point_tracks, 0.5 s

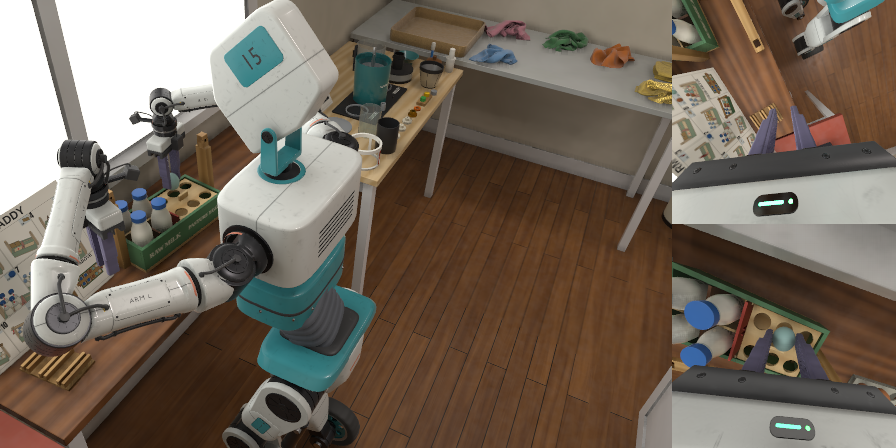R -490 -132 1754, -7 76 64, 30 -60 75, 42. L -467 81 1204, -7 77 64, 74 47 -49, 26. Base. Camera 1184, 6 -77 -64
0: (166.2, 144.6, 1.677)
1: (165.3, 184.6, 1.731)
2: (175.8, 173.3, 1.777)
10: (95.2, 217.2, 1.127)
11: (112.7, 268.2, 1.193)
12: (100.5, 257.0, 1.215)
base: (0.000, 0.000, 0.000)

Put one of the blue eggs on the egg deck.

0: (166.8, 152.5, 1.695)
1: (166.2, 191.6, 1.750)
2: (176.3, 180.5, 1.795)
10: (95.2, 217.3, 1.127)
11: (112.8, 268.3, 1.192)
12: (100.5, 257.0, 1.215)
